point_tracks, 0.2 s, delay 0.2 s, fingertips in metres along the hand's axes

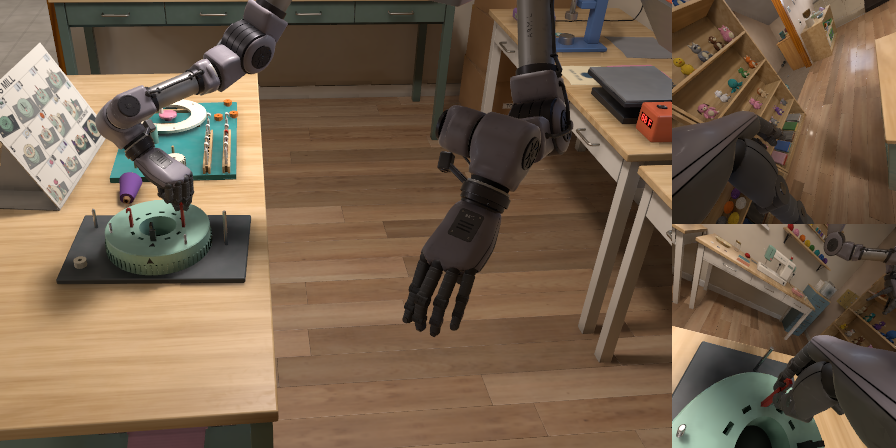R -333 -39 1559, 7 84 53, 92 16 -37, 0, tips 15 38 124, 21 53 125, 5 44 63, -12 43 56, -28 40 51. L 140 99 987, -3 84 55, 62 -41 66, 96, tips 15 12 123, 26 -105 124, 5 -106 125, -16 -106 122, -40 -102 103. Base. Camera 947, 3 -84 -55
0: (169.4, 155.1, 1.494)
1: (176.0, 204.2, 1.562)
2: (183.8, 205.7, 1.555)
3 thumb: (0.015, 0.038, 0.124)
4 index: (0.021, 0.053, 0.125)
5 middle: (0.005, 0.044, 0.063)
6 ring: (-0.012, 0.043, 0.056)
7 little: (-0.028, 0.040, 0.051)
10: (447.9, 222.0, 0.922)
11: (459.6, 276.1, 1.026)
12: (414.5, 317.1, 0.949)
13 thumb: (0.015, 0.012, 0.123)
14 index: (0.026, -0.105, 0.124)
15 middle: (0.005, -0.106, 0.125)
16 ring: (-0.016, -0.106, 0.122)
17 little: (-0.040, -0.102, 0.103)
base: (0.000, 0.000, 0.000)

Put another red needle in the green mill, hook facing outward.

0: (170.0, 159.4, 1.500)
1: (176.5, 208.2, 1.568)
2: (184.2, 209.7, 1.560)
3 thumb: (0.018, 0.049, 0.120)
4 index: (0.020, 0.043, 0.121)
